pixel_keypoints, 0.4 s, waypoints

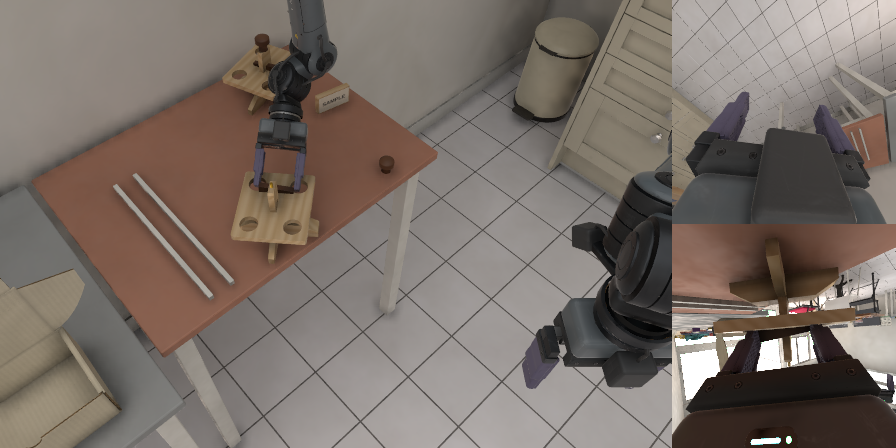R -117 -82 1107, -11 99 -10, 99 11 1, 69. L 262 158 593, 0 59 81, -100 0 0, 94. Base. Camera 935, 0 -59 -81

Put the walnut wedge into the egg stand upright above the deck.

R448350500415433500467442500 B500500500
